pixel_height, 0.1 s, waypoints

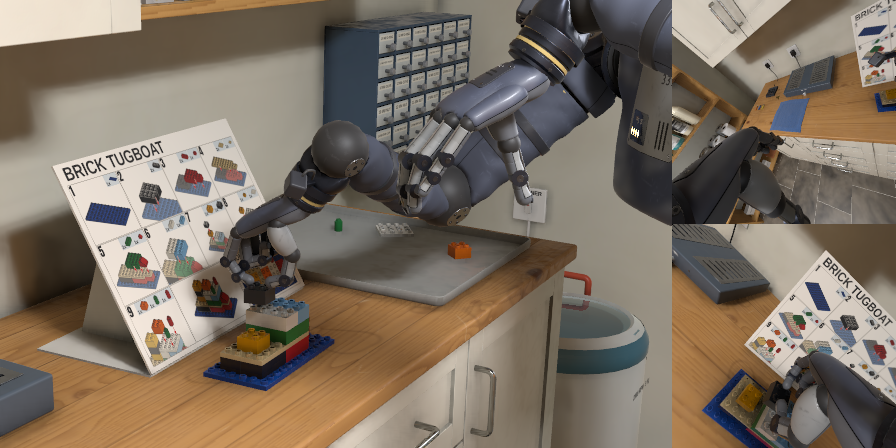R -91 483 1412, 0 100 0, -94 0 35, 8, tips 18 30 107, 19 62 108, 7 45 63, -11 43 56, -22 42 51. L 132 261 1056, 0 100 0, 98 0 20, 96, tips 15 12 123, 21 -106 124, 4 -106 125, -13 -107 122, -28 -104 102. Camera 589, 1 27 96, 100 -2 0

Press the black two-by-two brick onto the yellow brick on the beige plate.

R252300098500511500492t500505497i501492496m500500501r500500500l500500500 L466194328500500500500
